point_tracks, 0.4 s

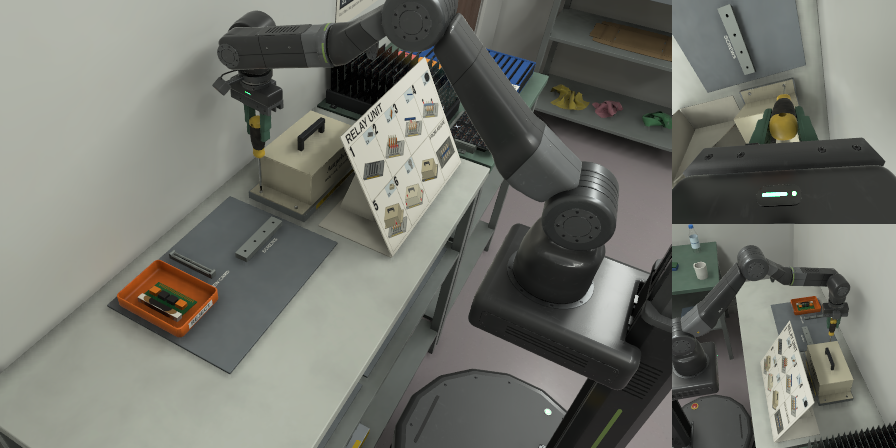R -170 -203 1296, -5 74 68, -77 -46 44, 31. Base. Camera 934, 5 -74 -68
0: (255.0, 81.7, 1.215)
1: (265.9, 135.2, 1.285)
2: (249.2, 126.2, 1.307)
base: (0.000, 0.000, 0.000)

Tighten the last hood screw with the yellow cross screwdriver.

0: (255.3, 81.8, 1.214)
1: (267.3, 130.1, 1.299)
2: (248.3, 131.2, 1.293)
